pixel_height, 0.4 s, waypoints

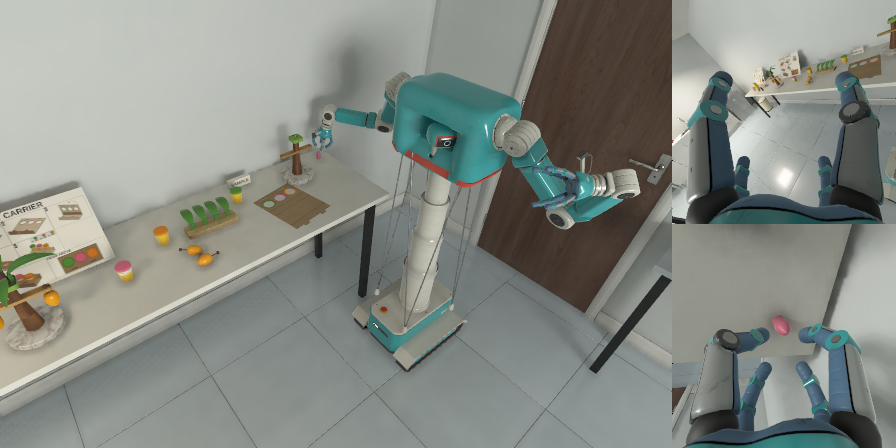R -59 1074 1982, -21 96 19, -3 -20 98, 46, tips 0 -30 123, 30 0 123, 0 29 123, -30 0 123. L 606 642 958, -99 13 9, 6 -21 98, 126, tips 0 73 123, 73 0 123, 0 -73 123, -73 0 123. Base. Camera 1163, 1 64 77, 100 -2 0

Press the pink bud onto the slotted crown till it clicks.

R318148059501498499501t500500499i500500500m500501500r500500500 L541187522500499500500 B500500499
